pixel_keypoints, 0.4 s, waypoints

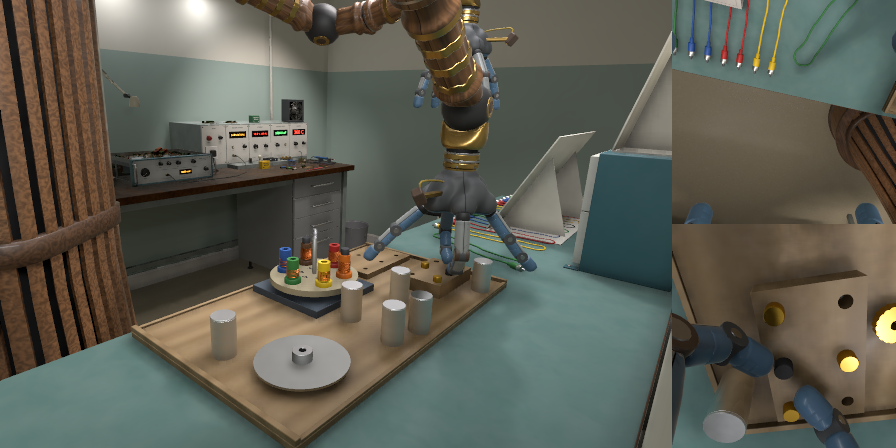R 206 79 808, -3 96 26, 6 -26 96, 29, tips 0 -24 163, 146 0 157, 0 25 163, -141 0 162. L 303 -302 1108, -3 96 26, 31 26 -91, 195, tips 0 110 179, 110 0 179, 0 -110 179, -110 0 179. Camera 330, 3 -96 -26

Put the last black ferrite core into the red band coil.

R618477503613578512609567495t500508500i500500500m500492500r495500495 L625241500
